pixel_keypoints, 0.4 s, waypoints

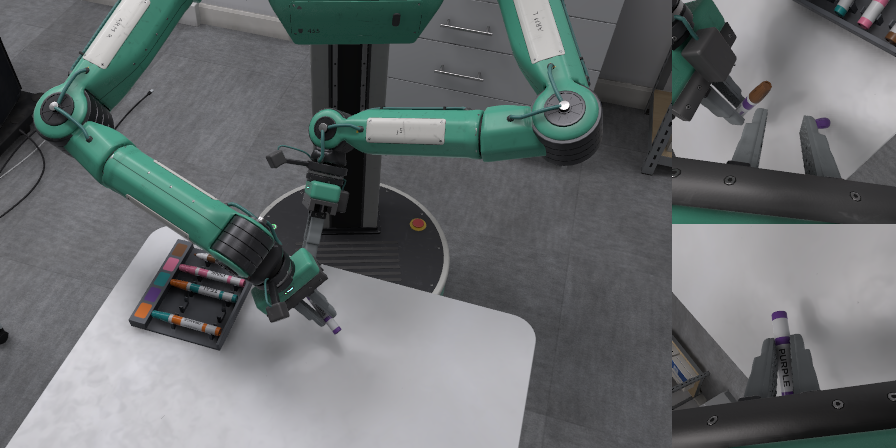R -20 149 1145, 56 56 61, -76 63 12, 13. L -46 46 1189, -21 97 9, -14 -12 98, 32. Base. Camera 1026, 0 -67 -74

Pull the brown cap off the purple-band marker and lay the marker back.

R458584492506631494497640495 L480437484473541477465543477
